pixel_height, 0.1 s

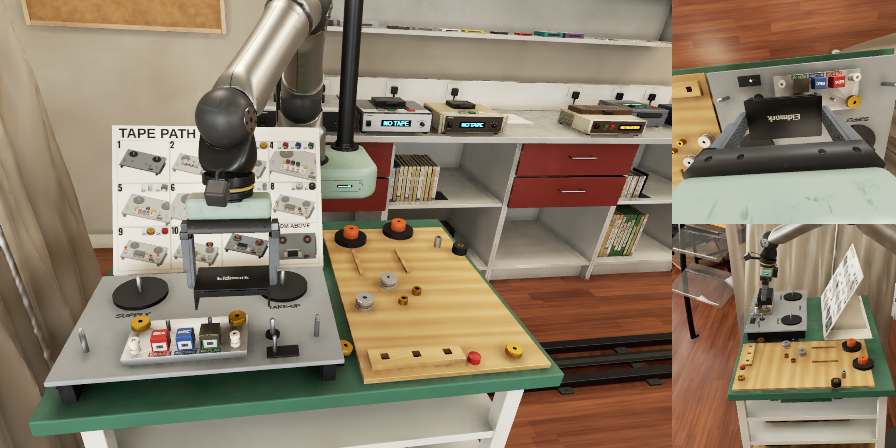R -130 361 529, 2 99 -17, -99 0 -16, 103. Base. Camera 509, 2 45 89, 100 -5 0

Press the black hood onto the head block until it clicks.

R198285145500500500489 B500500500
